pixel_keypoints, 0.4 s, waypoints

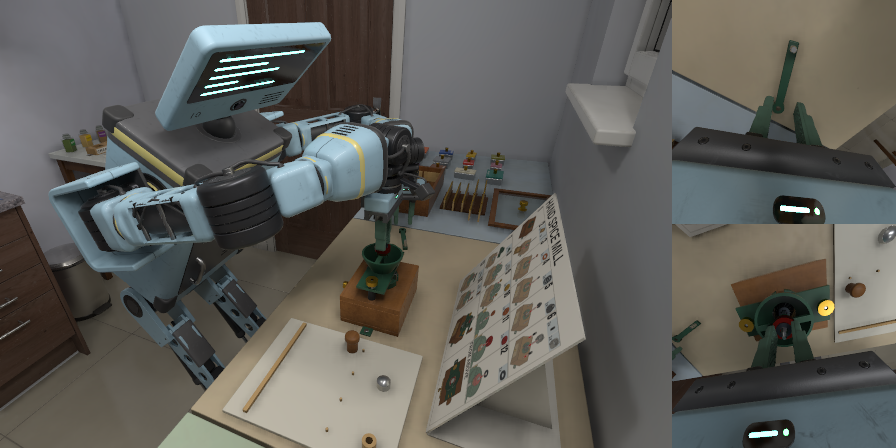R 99 36 785, 3 88 47, -40 44 -80, 21. L 198 -12 1102, 3 88 47, -100 -1 8, 30. Base. Camera 577, -3 -88 -48

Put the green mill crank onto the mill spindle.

R548439493549510501542528486 L568439504
